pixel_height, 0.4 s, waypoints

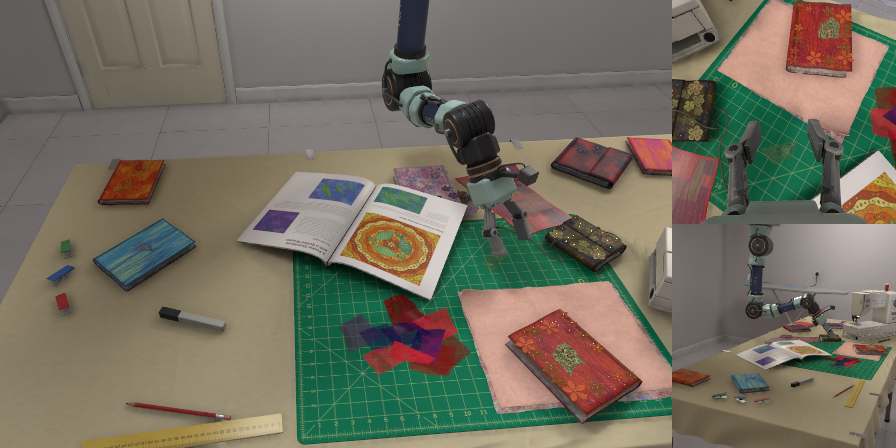R 322 663 715, 37 78 -50, -80 -1 -61, 60. Camera 750, -1 65 76, 100 1 0

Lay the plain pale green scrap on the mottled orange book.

R498244046501498500500
